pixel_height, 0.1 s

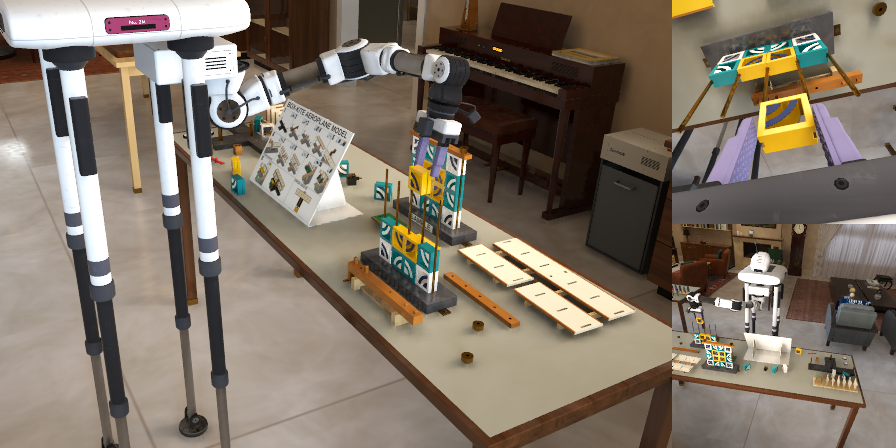R 221 567 1522, -18 98 -9, 49 1 -87, 53. Base. Camera 883, 1 43 90, 100 -2 0

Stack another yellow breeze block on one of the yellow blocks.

R426167312500500500490 B500500500
